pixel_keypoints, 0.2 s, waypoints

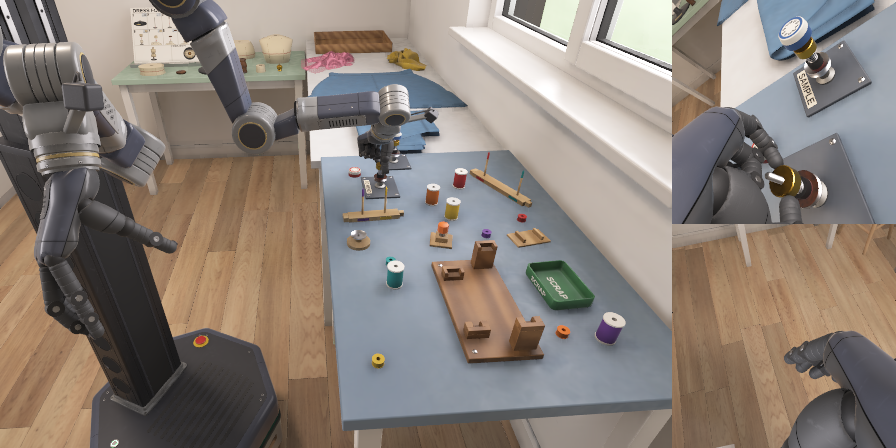R -230 67 496, 57 69 45, -50 72 -48, 96, tips 15 -12 123, 21 106 124, 4 106 125, -13 107 122, -28 104 102. L 112 -141 1138, 1 82 57, 22 55 -81, 15, tips 17 -25 107, 17 -67 108, 6 -45 63, -10 -41 56, -22 -42 51. Base. Camera 591, -1 -82 -57

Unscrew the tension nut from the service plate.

R204476501332531500258652501 L546351501539420506545413497t500499500i500500500m500501509r500501508l500502506 B500500500
